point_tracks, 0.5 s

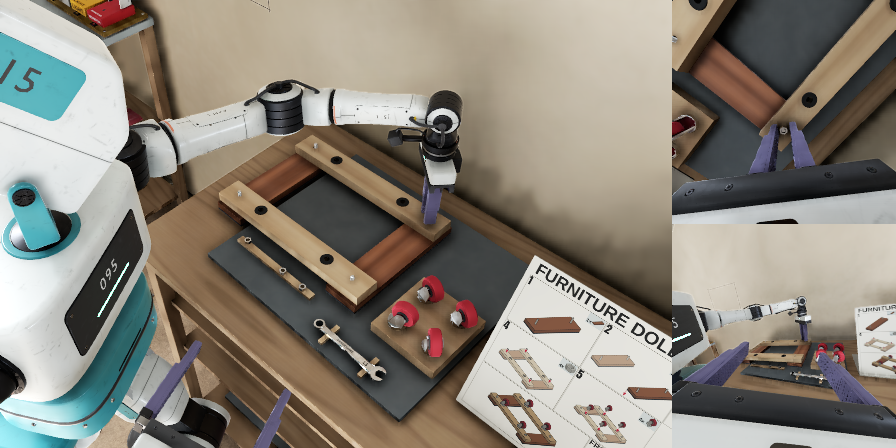R -134 209 932, 36 -63 69, 88 47 -3, 128. L 192 -23 1408, -1 69 72, -8 -72 69, 21. Base. Camera 1076, 1 -69 -73
0: (192.8, 449.9, 0.849)
1: (190.0, 349.2, 0.935)
2: (284.4, 401.0, 0.930)
10: (434.6, 168.7, 1.321)
11: (426.1, 205.0, 1.422)
12: (429.5, 219.0, 1.394)
base: (0.000, 0.000, 0.000)

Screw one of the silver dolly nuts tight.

10: (434.7, 168.7, 1.321)
11: (418.8, 208.3, 1.415)
12: (436.9, 215.5, 1.401)
